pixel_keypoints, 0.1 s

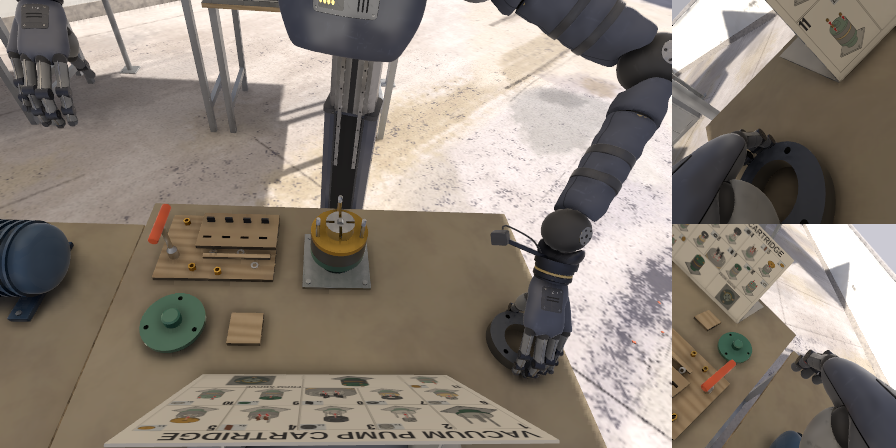R -418 -206 601, -6 66 75, 20 74 -64, 96, tips 15 -27 114, 21 120 115, 4 121 116, -13 121 112, -28 117 92. L 338 212 693, -6 65 75, 19 -73 65, 96, tips 16 5 125, 21 -114 118, 4 -116 119, -13 -111 118, -28 -109 99. Base. Camera 1490, 6 -66 -75

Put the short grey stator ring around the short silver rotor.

R207194500t500500500m500500500r500500500l500501498 L707619499673627496680707502t497462500i499519506m501513502r500507502l500500500
